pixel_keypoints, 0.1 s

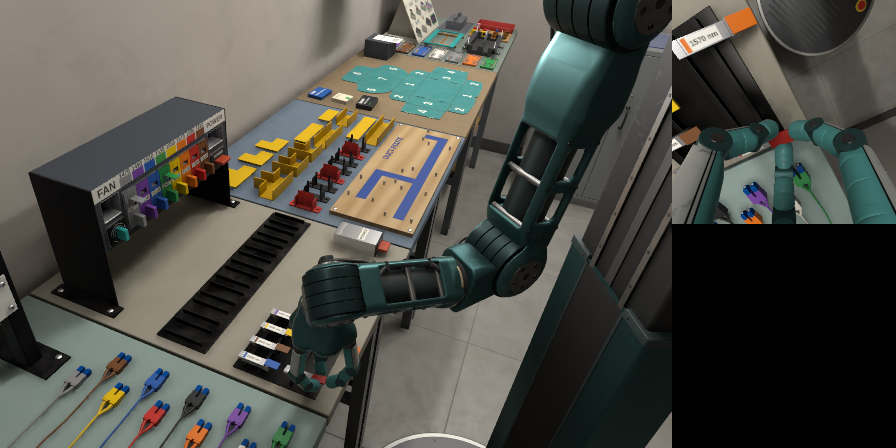R -21 233 778, -2 83 56, 18 56 -81, 13, tips 0 -15 152, 12 7 152, -13 8 153. Base. Camera 684, 7 -81 -58

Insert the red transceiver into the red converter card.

R483600494480682486482697499t500504498i497498499m506497497
